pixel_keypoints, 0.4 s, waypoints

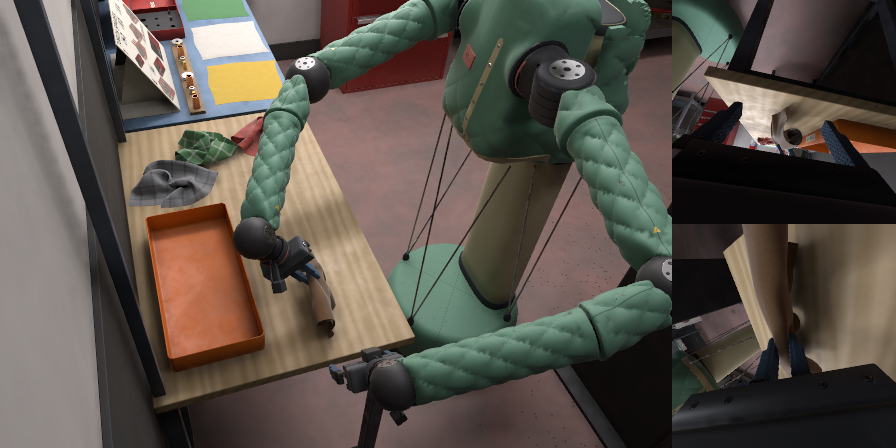R -58 123 1362, 53 45 72, -79 57 23, 15. L 52 289 1218, -24 5 97, -95 18 -25, 110. Base. Camera 2011, 5 -69 -72

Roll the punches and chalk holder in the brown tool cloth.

R449555514486576511477586511 L542723500 B500500500
